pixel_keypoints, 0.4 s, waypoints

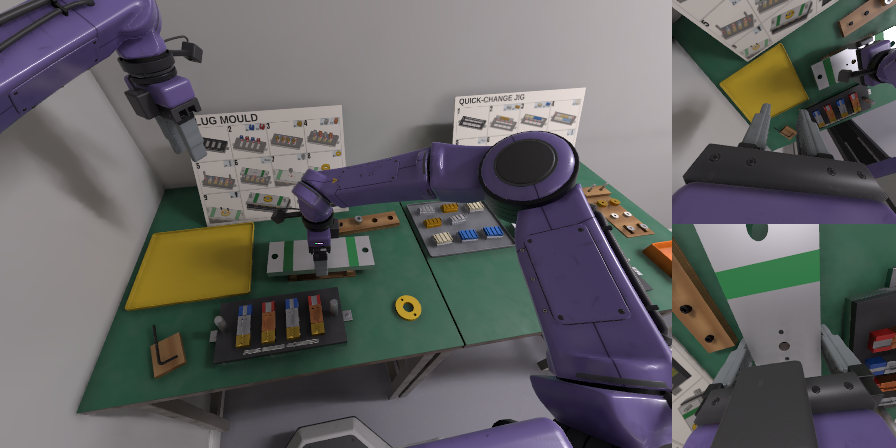R -40 77 683, 0 67 74, 9 74 -67, 92. L -269 -138 493, 0 66 75, 86 38 -34, 38. Base. Camera 596, 0 -67 -74

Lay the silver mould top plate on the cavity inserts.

R480473434481502441484553446 L320282500 B500500500
